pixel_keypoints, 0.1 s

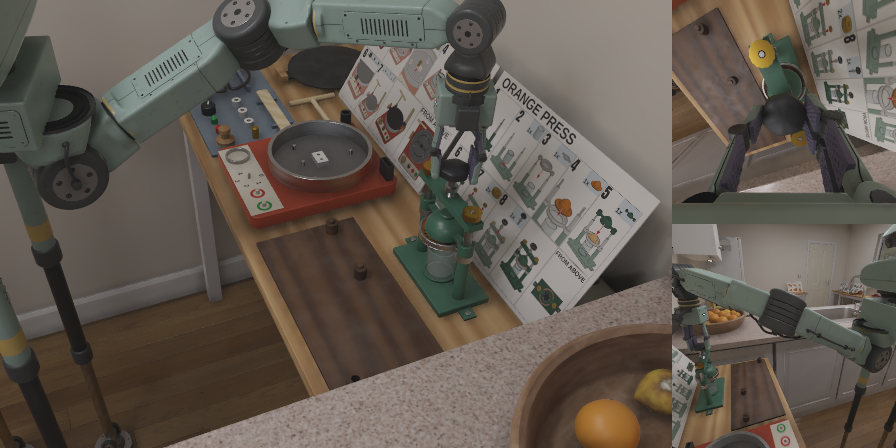R 190 -91 1178, -2 76 65, 100 2 0, 46. Base. Camera 947, 1 -76 -65

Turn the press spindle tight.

R627317501600406509634422492 B500500500
